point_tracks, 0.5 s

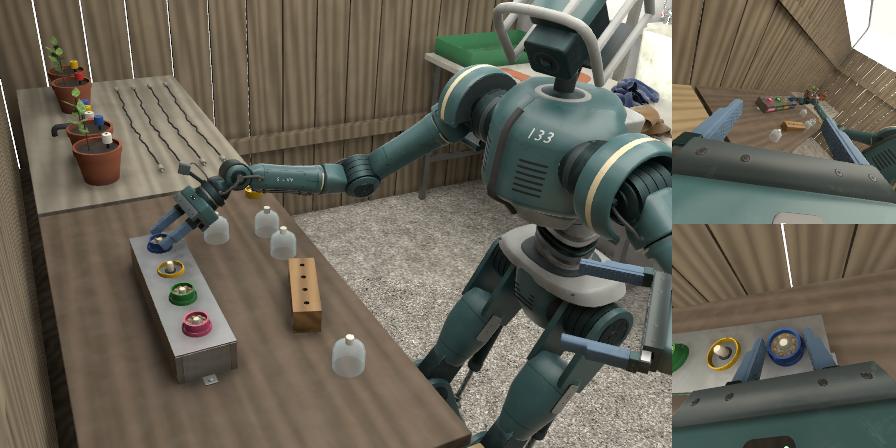R -377 28 1407, -74 65 -15, -53 -44 73, 53. L 297 97 793, -90 -19 40, 41 -69 60, 110. Base. Camera 825, 4 -87 -50
0: (203.1, 199.8, 1.425)
1: (165.8, 243.6, 1.380)
2: (154.4, 228.4, 1.433)
10: (689.9, 327.6, 0.745)
11: (589.0, 264.0, 0.832)
12: (569.4, 345.9, 0.754)
base: (0.000, 0.000, 0.000)

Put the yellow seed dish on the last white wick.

0: (207.4, 188.2, 1.427)
1: (169.5, 231.3, 1.383)
2: (158.7, 216.1, 1.438)
10: (689.9, 327.5, 0.745)
11: (589.0, 264.0, 0.832)
12: (569.4, 345.8, 0.754)
